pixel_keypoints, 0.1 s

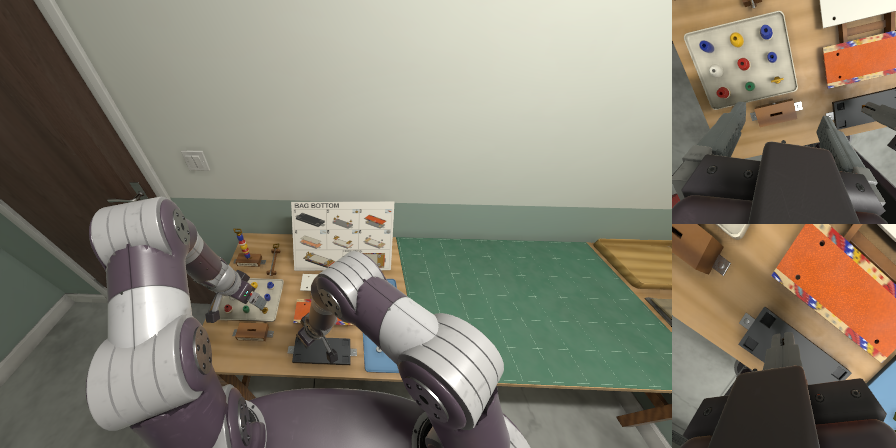R -84 361 797, -21 55 81, 71 -49 51, 3. L -273 231 765, 11 54 83, 91 29 -31, 94. Base. Camera 886, 0 -72 -69

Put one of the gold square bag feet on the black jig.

R469649522463665519465659513 L394589500 B500500500
